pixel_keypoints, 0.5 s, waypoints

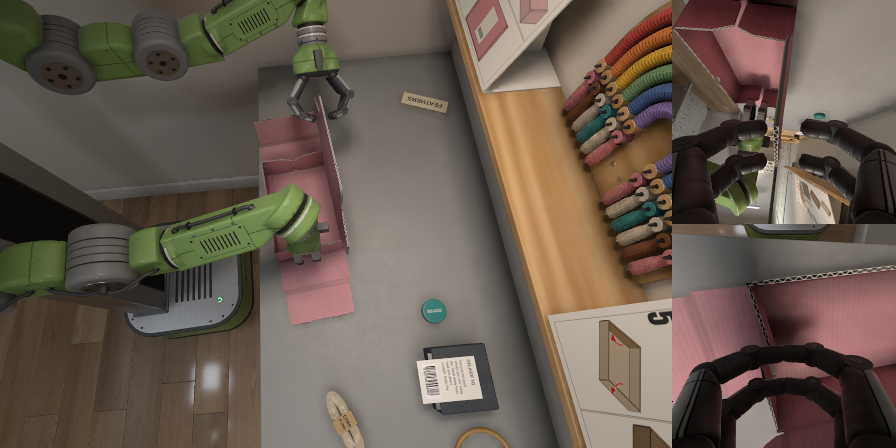R -64 39 777, 3 22 97, -11 -97 22, 0, tips 18 -6 128, 18 4 129, -18 5 130, -18 -5 129. L -28 -219 724, 12 94 33, 97 -18 15, 30, tips 19 23 130, 18 -23 130, -18 -24 130, -18 23 130. Base. Camera 799, -2 -35 -94

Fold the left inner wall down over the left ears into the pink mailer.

R465512518471532515470519515t500512493i500479485m500477484r500521484 L468207493489299495464304492t500501501i500499501m500500501r500501501 B500500500
